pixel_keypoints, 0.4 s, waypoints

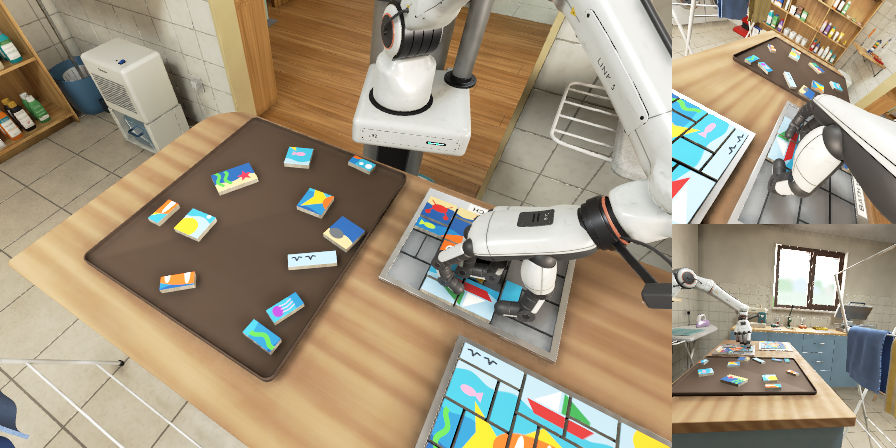R 216 119 558, -9 74 67, -87 -38 30, 29, tips 24 32 157, 24 99 156, 9 64 89, -14 61 79, -31 59 73. Base. Camera 526, 0 -63 -78

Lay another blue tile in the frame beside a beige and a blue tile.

R671527487657621487623599490t499499500i499504503m500497510r500496507l500498504
